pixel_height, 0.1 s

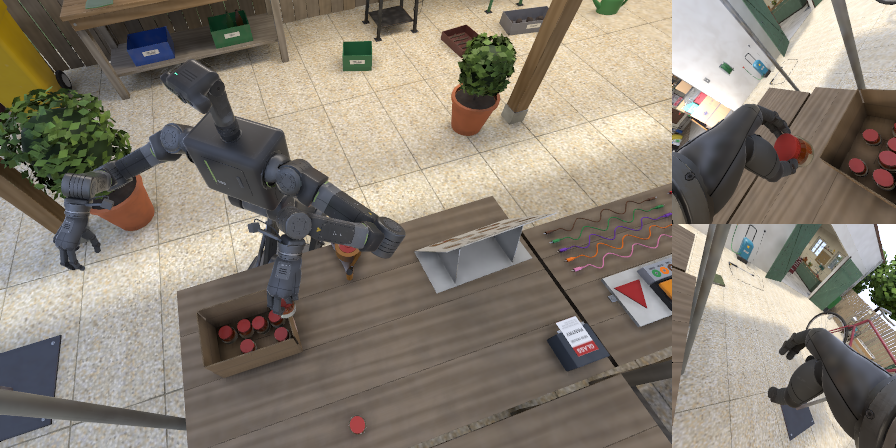R -807 917 485, -7 97 -23, -27 -24 -93, 55, tips 15 12 124, 24 82 125, 6 82 125, -10 40 66, -21 39 59. L -186 876 327, -4 99 -15, 25 16 96, 38, tips 15 -19 124, 24 -72 125, 7 -73 125, -10 -43 56, -22 -42 51. Base. Camera 1281, -4 84 54, 100 5 0

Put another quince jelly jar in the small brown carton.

R087256364500500500501t500500500i500501500m500500500r500500500l500500499 L272302382503499499485t501480496i499509498m500509497r500500500l500500500 B500500500
